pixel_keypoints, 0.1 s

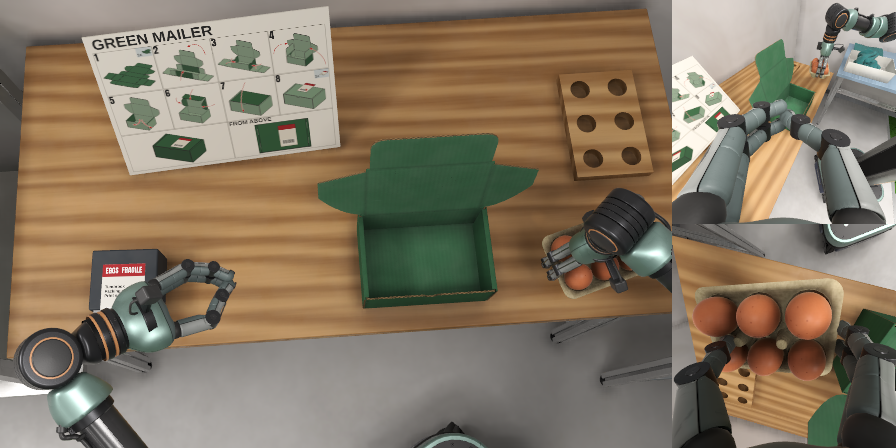R 421 54 1199, 14 24 96, -93 36 5, 110, tips 0 -64 147, 12 63 148, -12 63 148. L -150 80 947, 78 -33 53, 51 82 -25, 0, tips 0 4 145, 12 -5 146, -12 -4 146. Base. Camera 1322, 0 -29 -96

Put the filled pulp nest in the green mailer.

R762526496779531496715566496t500516502i500486502m500486502 L302648497389604497382584497t500499500i500500499m500502499 B500500500
